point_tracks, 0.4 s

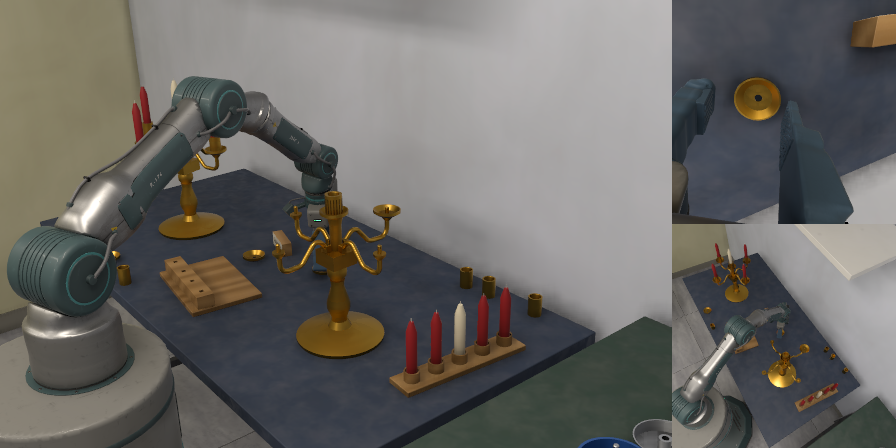R -29 64 1912, 6 84 54, 7 -54 84, 70. Base. Camera 841, -5 -92 -39
0: (319.3, 207.2, 1.847)
1: (321.3, 260.7, 1.875)
2: (324.6, 239.1, 1.950)
base: (0.000, 0.000, 0.000)

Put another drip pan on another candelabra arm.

0: (319.6, 217.0, 1.856)
1: (321.7, 270.1, 1.883)
2: (325.0, 248.2, 1.959)
